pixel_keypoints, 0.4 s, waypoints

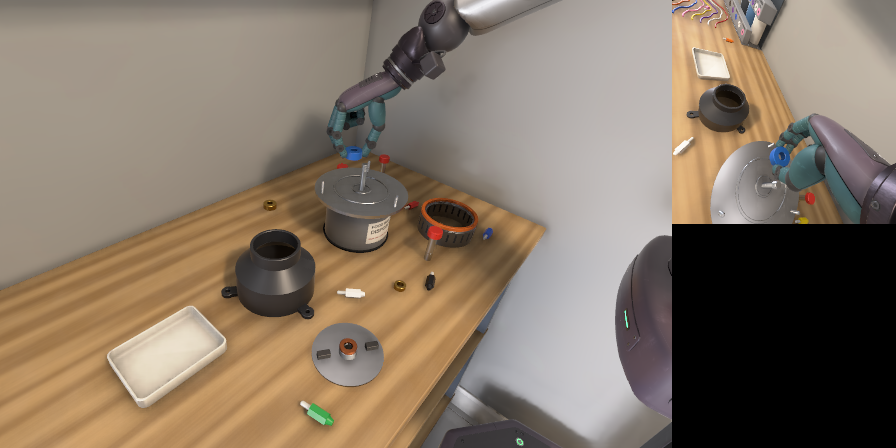R 33 -134 660, -8 81 58, -100 -8 -4, 22, tips 14 28 124, 24 65 125, 5 65 125, -10 43 56, -22 42 51. Base. Camera 483, 8 -81 -58

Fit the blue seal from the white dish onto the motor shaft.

R538297561537394553523391556t504528489i497483494m500485494r500499500l500500500
